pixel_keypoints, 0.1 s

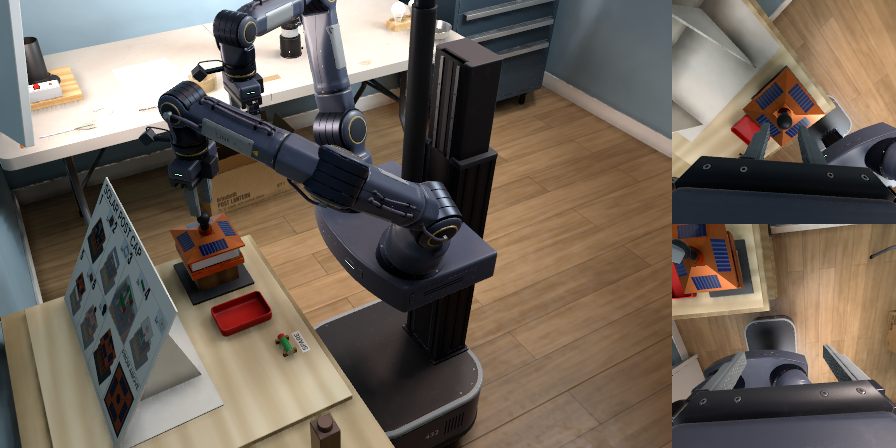R -201 -220 1422, 1 78 62, -47 -55 69, 110. L -273 -42 1283, 1 78 63, 31 -60 74, 40. Base. Camera 978, -1 -78 -62

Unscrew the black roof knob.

R404278500421372500400334500 L357399505
